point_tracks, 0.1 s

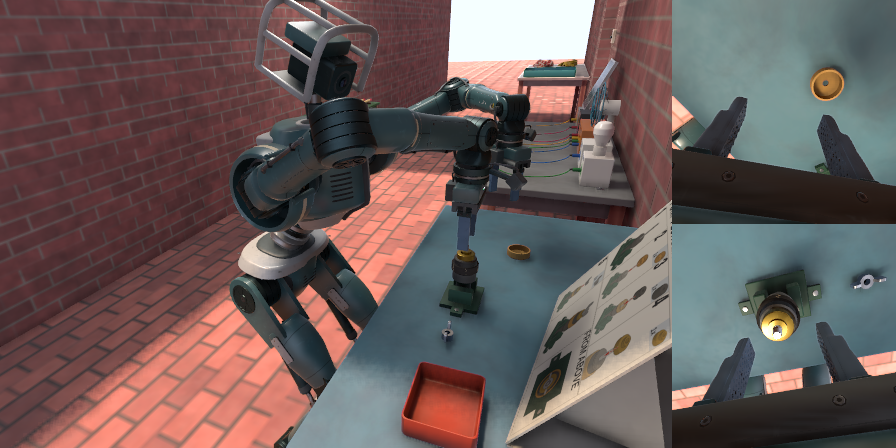R 264 26 856, 5 91 41, -44 39 -81, 61. L 430 -84 1085, 5 91 40, 34 36 -87, 70. Base. Camera 544, -5 -91 -41
0: (470.3, 179.2, 0.807)
1: (469.1, 227.6, 0.889)
2: (461.5, 244.2, 0.823)
10: (507.5, 144.0, 1.037)
11: (514.8, 195.6, 1.046)
12: (490.7, 185.3, 1.124)
base: (0.000, 0.000, 0.000)

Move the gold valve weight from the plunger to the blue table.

0: (470.0, 190.5, 0.822)
1: (468.9, 237.0, 0.905)
2: (461.4, 254.1, 0.839)
10: (507.5, 144.1, 1.036)
11: (514.8, 195.7, 1.045)
12: (490.7, 185.3, 1.123)
